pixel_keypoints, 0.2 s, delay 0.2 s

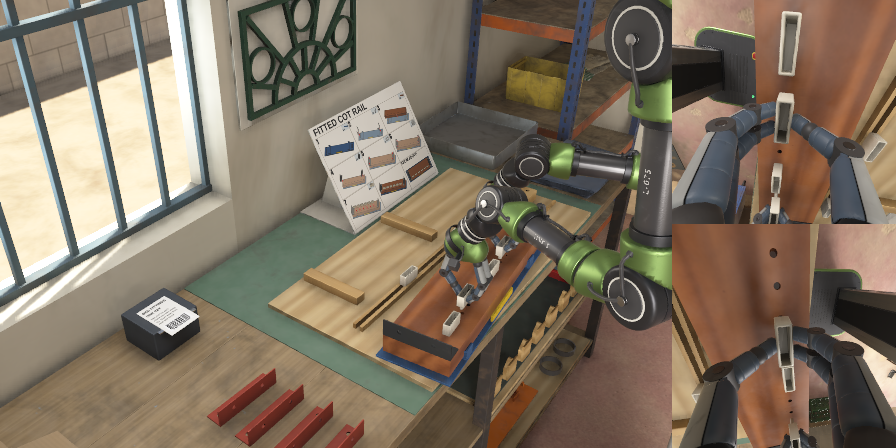R 386 43 1630, 13 87 47, 83 16 -53, 10, tips 0 -14 144, 12 14 146, -12 13 146. L 271 142 1476, 8 86 50, -84 -22 50, 10, tips 0 13 144, 12 -14 147, -12 -14 146. Base. Camera 1033, -2 -84 -54

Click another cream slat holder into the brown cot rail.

R666460500662527499670530503t500527485i500475487m500473486 L630531501624600501632604504t500473485i500528485m500526487 B500500500
